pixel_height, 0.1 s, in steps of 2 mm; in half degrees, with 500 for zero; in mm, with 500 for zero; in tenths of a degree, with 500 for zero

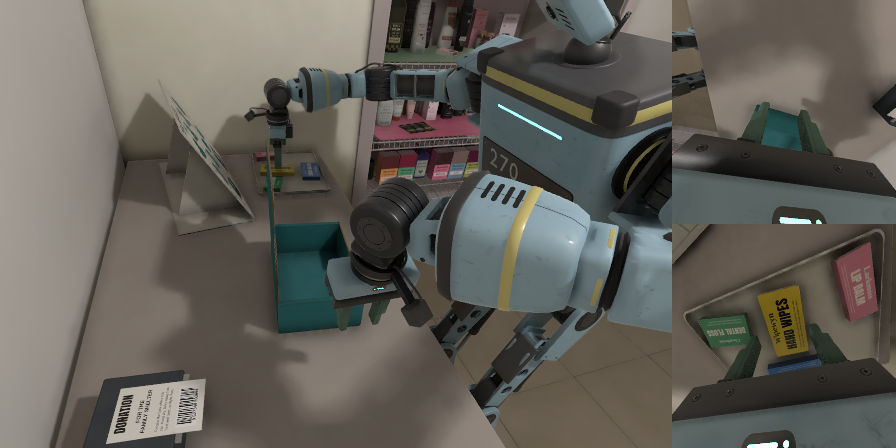R -143 546 1140, 0 100 2, -12 -2 99, 68. L 67 440 400, -6 98 17, -95 0 -30, 40. Base. Camera 1459, 4 56 82, 100 -7 0

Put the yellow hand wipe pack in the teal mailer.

R276163448500500500499 L358317509 B500500500
